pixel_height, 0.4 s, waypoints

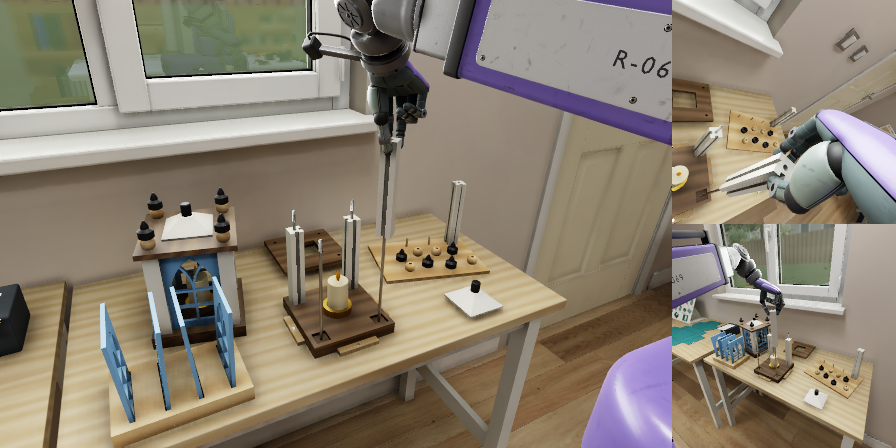R 87 185 658, 9 99 -4, 38 0 92, 20, tips 15 30 122, 24 66 123, 6 65 123, -8 28 65, -17 31 59. Base. Camera 550, 0 44 90, 100 -1 0

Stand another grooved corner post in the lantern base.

R385199269500548500485t501518494i499491498m500489496r500500498l501500502 B500500500
